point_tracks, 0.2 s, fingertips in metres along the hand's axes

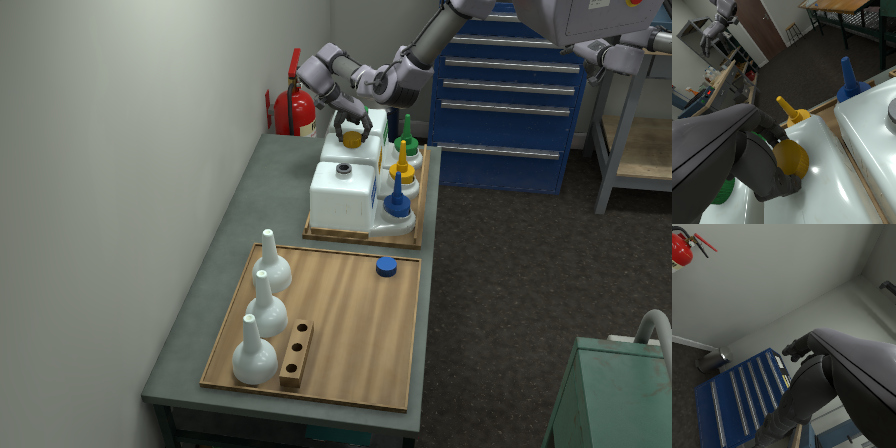R 707 -464 1975, 11 19 98, -54 -81 22, 96, tips 15 -12 123, 26 105 124, 5 106 125, -16 106 122, -40 102 103. L 46 -249 1938, 1 77 64, -100 6 -5, 44, tips 15 -17 124, 23 -77 125, 5 -76 125, -12 -43 55, -28 -40 50. Base. Camera 1234, -1 -77 -63
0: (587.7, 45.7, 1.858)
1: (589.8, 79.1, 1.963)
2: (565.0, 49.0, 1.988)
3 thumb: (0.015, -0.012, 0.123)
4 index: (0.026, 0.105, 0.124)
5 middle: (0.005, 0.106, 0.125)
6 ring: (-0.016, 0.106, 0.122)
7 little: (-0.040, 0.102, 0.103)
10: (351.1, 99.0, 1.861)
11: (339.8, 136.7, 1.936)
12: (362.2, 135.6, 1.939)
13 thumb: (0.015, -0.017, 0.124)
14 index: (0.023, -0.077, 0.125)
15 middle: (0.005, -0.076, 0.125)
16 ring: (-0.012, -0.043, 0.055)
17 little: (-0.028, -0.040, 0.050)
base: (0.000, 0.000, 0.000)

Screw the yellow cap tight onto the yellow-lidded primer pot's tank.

0: (587.7, 45.7, 1.858)
1: (589.7, 79.1, 1.963)
2: (565.0, 49.0, 1.988)
10: (351.1, 98.6, 1.861)
11: (341.9, 136.4, 1.936)
12: (360.1, 135.4, 1.939)
13 thumb: (0.014, -0.017, 0.124)
14 index: (0.023, -0.078, 0.125)
15 middle: (0.005, -0.077, 0.126)
17 little: (-0.027, -0.039, 0.051)
